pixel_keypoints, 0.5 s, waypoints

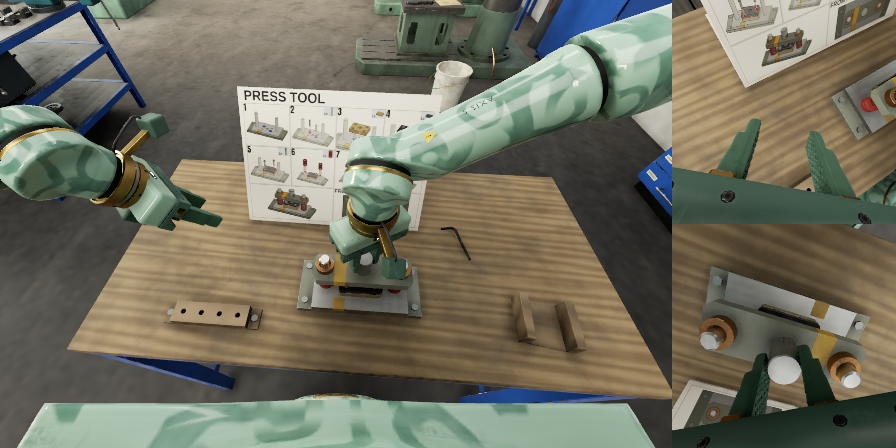R 50 64 477, 0 59 81, -90 36 -26, 29. L -225 -23 463, 36 23 91, 70 58 -42, 47. Base. Head 0 54. Camera 551, 0 -59 -81

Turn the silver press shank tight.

R534492500532559479523548522 L297441500 B500500500
